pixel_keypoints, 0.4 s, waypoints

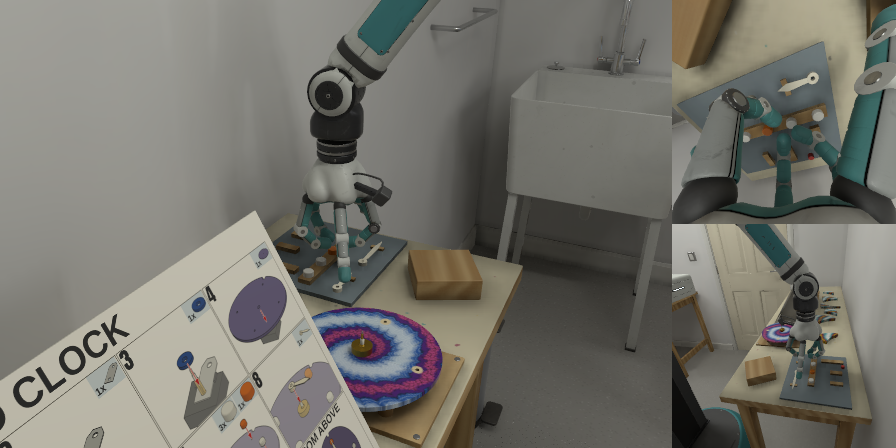R 1 35 1009, 0 90 43, -98 -10 19, 18, tips 0 -18 131, 112 -37 130, 10 14 132, -10 13 131, -110 -35 132. Base. Camera 524, 1 -90 -43

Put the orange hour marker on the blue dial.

R498421539510523539484521533t500499501i501500499m501502501r499502501l498499497 B500500500
